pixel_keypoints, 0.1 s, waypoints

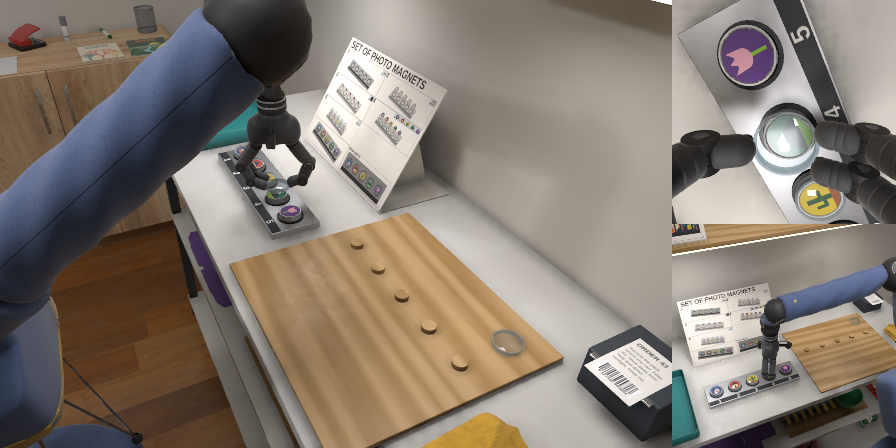R -129 -87 1192, 0 82 58, -100 -2 4, 41, tips 0 -32 159, 15 31 160, -15 31 160. Base. Camera 672, 0 -82 -57

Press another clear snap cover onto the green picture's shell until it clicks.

R437373506451445507430445506t500506498i500495498m500496499 B500501500
